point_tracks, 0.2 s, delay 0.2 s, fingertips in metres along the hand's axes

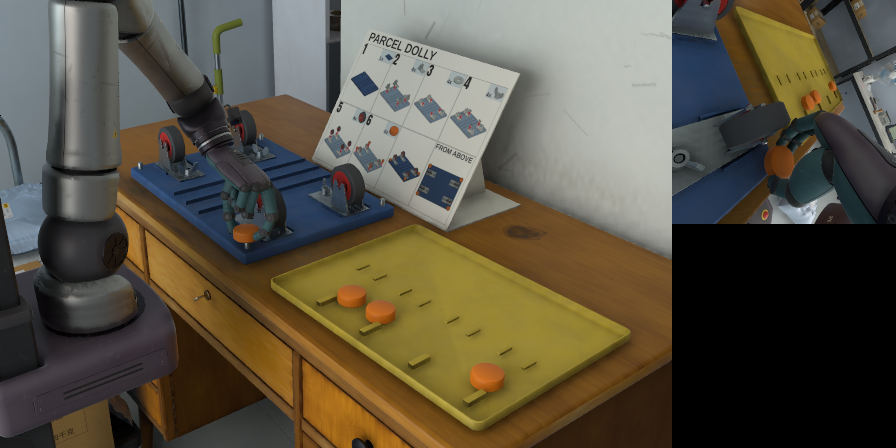R -148 8 1350, -10 97 24, 91 18 -37, 36, tips 15 23 124, 24 74 125, 6 74 125, -10 43 56, -22 42 51. Base. Camera 661, 0 -90 -44
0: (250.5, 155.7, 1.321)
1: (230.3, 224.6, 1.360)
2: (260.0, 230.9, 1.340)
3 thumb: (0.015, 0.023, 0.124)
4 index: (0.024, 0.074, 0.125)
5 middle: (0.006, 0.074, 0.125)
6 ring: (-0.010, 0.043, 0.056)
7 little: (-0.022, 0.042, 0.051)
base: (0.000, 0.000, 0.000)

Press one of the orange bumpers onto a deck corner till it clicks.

0: (250.7, 159.6, 1.321)
1: (235.0, 228.7, 1.360)
2: (256.6, 233.5, 1.345)
3 thumb: (0.017, 0.048, 0.117)
4 index: (0.022, 0.061, 0.122)
5 middle: (0.006, 0.061, 0.121)
6 ring: (-0.010, 0.042, 0.056)
